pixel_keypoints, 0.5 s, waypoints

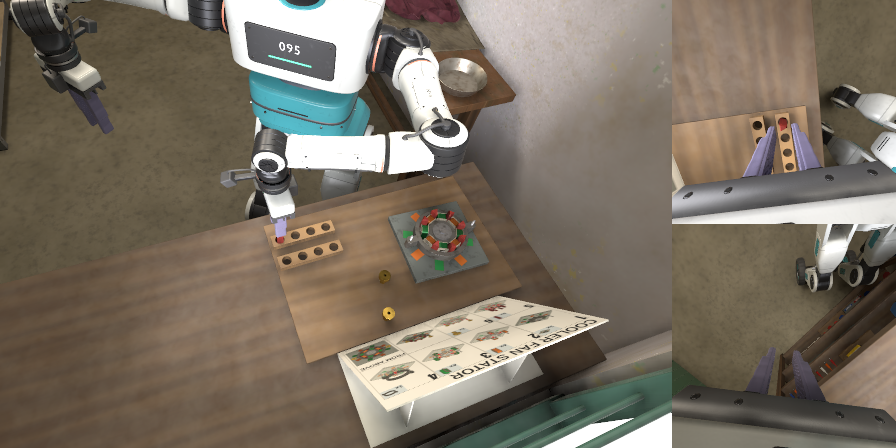R -545 -233 924, -8 51 85, 84 50 -23, 32. L -134 2 930, -7 51 86, -35 -82 46, 30. Base. Camera 900, 8 -52 -85

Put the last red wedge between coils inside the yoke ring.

R240285500 L440467529440496525446522526 B500500500
